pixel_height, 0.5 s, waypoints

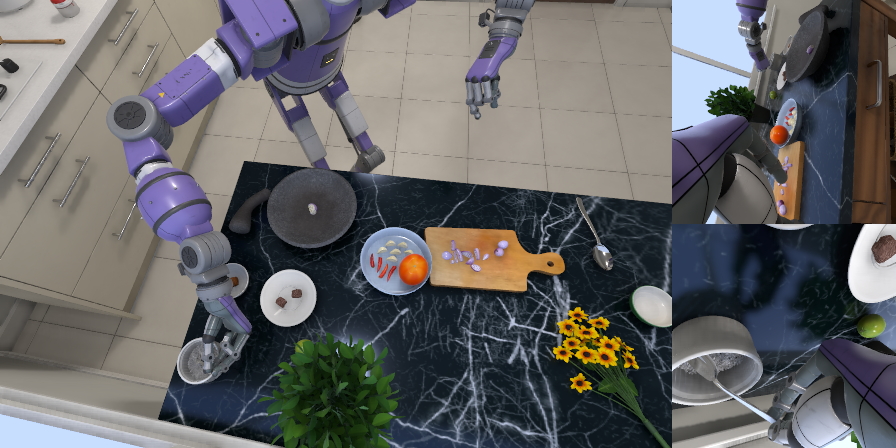R -285 679 21, -28 10 -95, 63 77 -11, 0, tips 16 39 124, 24 52 125, 7 51 125, -10 42 56. L 298 612 564, 27 83 -48, 79 9 61, 25, tips 15 -19 125, 15 -74 126, 6 -44 74, -10 -40 66. Camera 773, -7 91 42, 100 7 0

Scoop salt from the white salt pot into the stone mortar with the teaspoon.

R222365074510495526500t501511496i498495498m499494497r500500500 L485107160t500500500i500500500m500500500r500500500
